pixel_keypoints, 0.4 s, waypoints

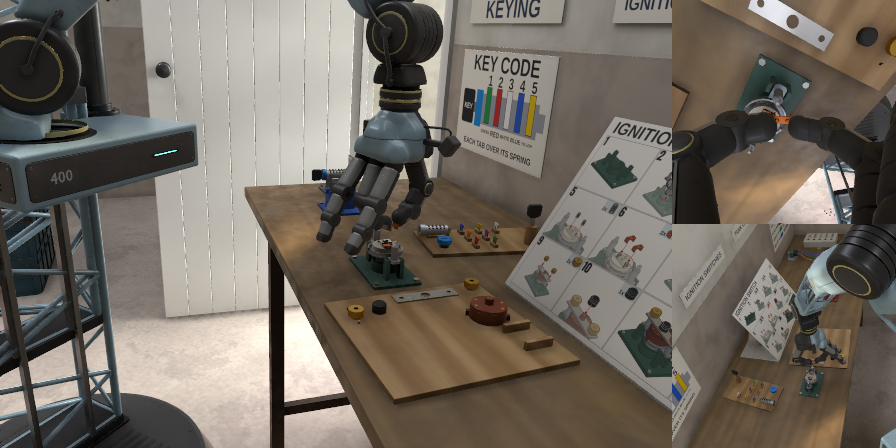R 84 1 851, -4 94 34, -74 20 -64, 9, tips 0 -18 158, 30 110 169, 0 14 160, -30 108 169. Camera 376, 3 -94 -33

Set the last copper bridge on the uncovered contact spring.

R551396565552504554540505570t500502499i500506495m500497498r500501500
